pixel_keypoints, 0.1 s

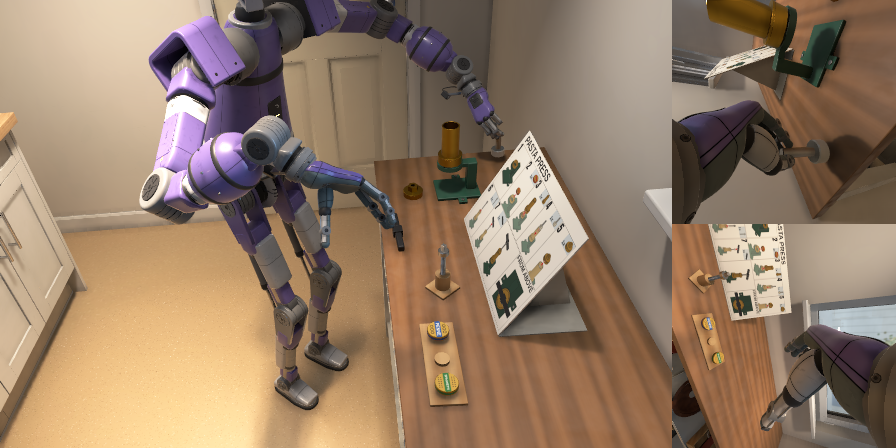R 35 13 1030, 31 95 -9, 93 -28 23, 96, tips 15 -12 123, 21 106 124, 4 106 125, -13 107 122. L 490 -278 1787, 71 60 38, 10 -62 78, 10, tips 16 -34 124, 23 -58 125, 6 -59 125, -10 -41 57. Base. Camera 1014, -9 -79 -61

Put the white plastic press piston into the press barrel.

R498414500t500500500 L633306486658346482658351486t501490497i499504499m500505498r500500500
